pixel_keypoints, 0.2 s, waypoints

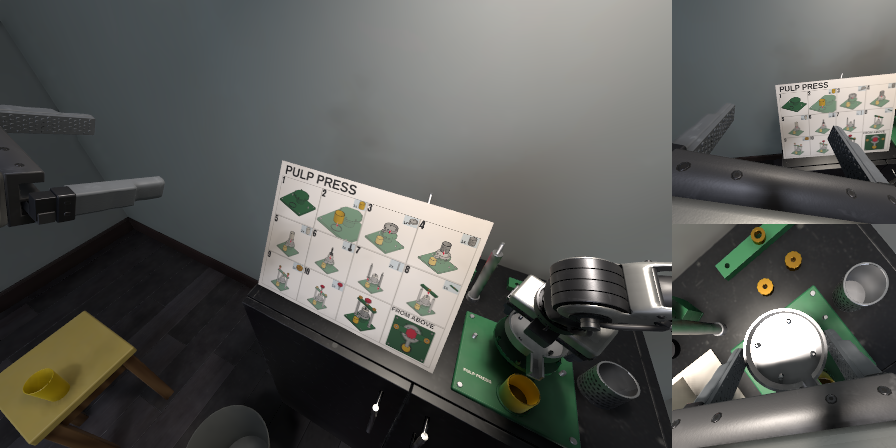R 347 181 474, 33 52 79, 60 54 -60, 91. L -229 -71 285, 44 -25 86, 77 60 -22, 110. Base. Head -12 42. Camera 560, 0 -75 -66

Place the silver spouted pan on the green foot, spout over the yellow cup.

R720632512669627505733697514 L105404500 B500500500
